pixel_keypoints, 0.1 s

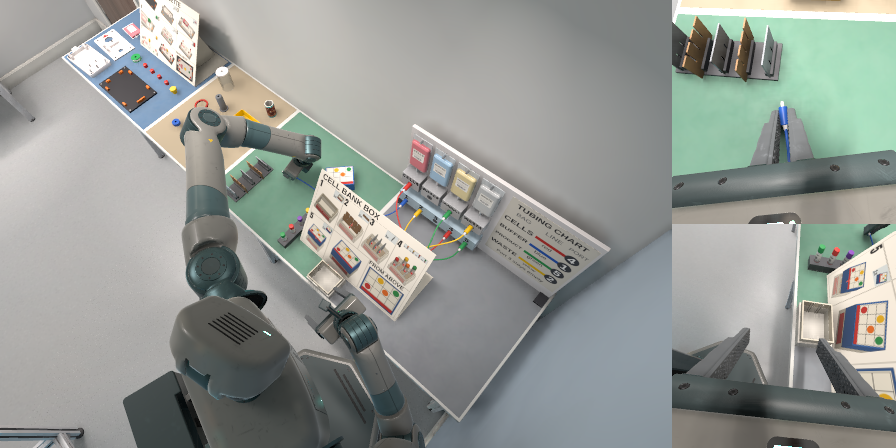R -36 236 1216, -35 -7 93, 71 -67 22, 104. L -175 -189 1542, -36 18 91, 50 -79 35, 12. Camera 2148, -8 -45 -89

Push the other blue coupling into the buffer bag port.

R501636500 L464393459456406462454411465
